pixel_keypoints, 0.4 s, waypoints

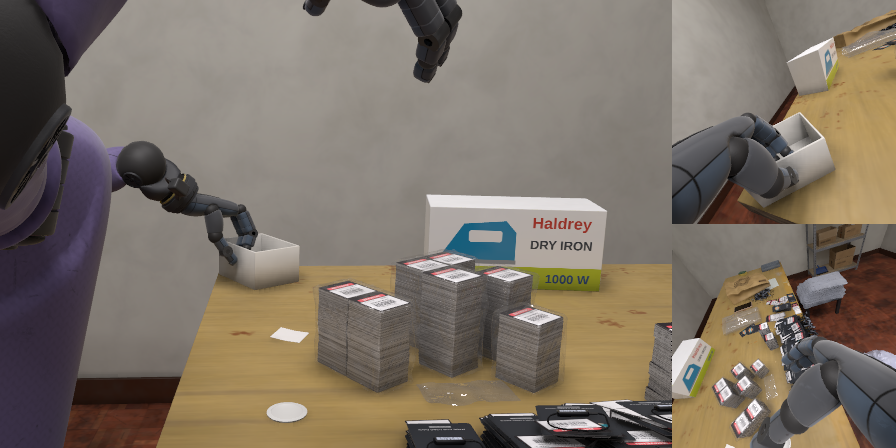R 28 -148 517, -3 47 88, 85 48 -22, 83, tips 17 -11 104, 26 92 107, 7 92 107. L -157 47 1086, 30 95 8, -73 29 -61, 1, tips 17 -29 106, 26 -45 107, 7 -45 107. Camera 326, 1 -98 -21

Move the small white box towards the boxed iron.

R551082499479167500595250500 L384418491402529490411525486t501486495i500509495m500505497
